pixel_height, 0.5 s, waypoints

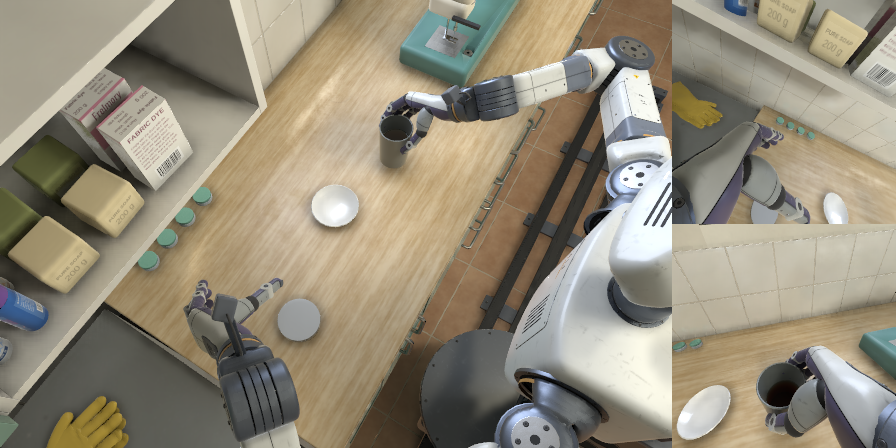R 87 853 625, -57 76 -32, -49 0 87, 60, tips 15 9 124, 21 84 125, 4 85 126, -13 81 122, -28 80 109. L -173 677 235, 19 57 80, 96 -26 -4, 96, tips 15 12 123, 21 -106 124, 4 -106 125, -13 -107 122, -28 -104 102. Camera 953, -4 90 44, 100 4 0

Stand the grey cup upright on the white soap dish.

R363154120500495500485t502512499i500493500m501496499r500499500l500500500 L237287276
